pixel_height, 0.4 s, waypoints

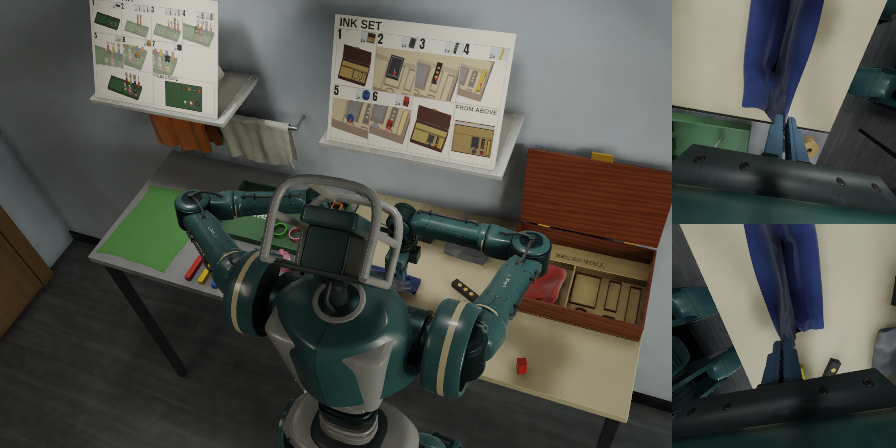R -38 1393 1026, -8 100 -4, 41 7 91, 2. L -219 1396 1103, 2 100 -9, -40 -7 -92, 6. Base. Camera 1512, -11 75 65, 99 15 0

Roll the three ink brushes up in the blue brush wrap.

R400272129500500500502 L330256123500500500499 B500500500
